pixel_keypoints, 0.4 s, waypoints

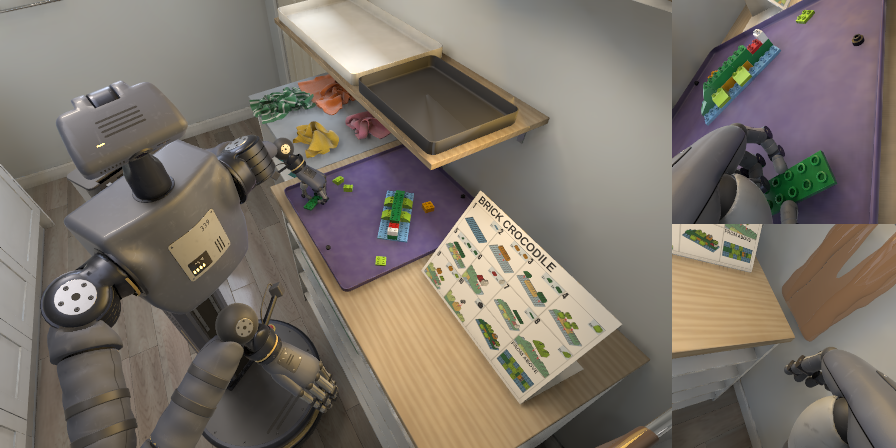R -58 322 801, 7 67 74, 92 25 -32, 96, tips 15 -12 123, 21 106 124, 4 106 125, -13 107 122, -28 104 102. L -72 -81 1383, 7 67 74, -92 -25 31, 15, tips 17 -25 107, 23 -66 108, 6 -44 70, -10 -40 63, -21 -39 56. Base. Camera 976, -7 -67 -74

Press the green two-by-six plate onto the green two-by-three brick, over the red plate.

R463695500 L486415456487454457492456460t502477489i499521488m500500496r500500496l500500497 B500500500
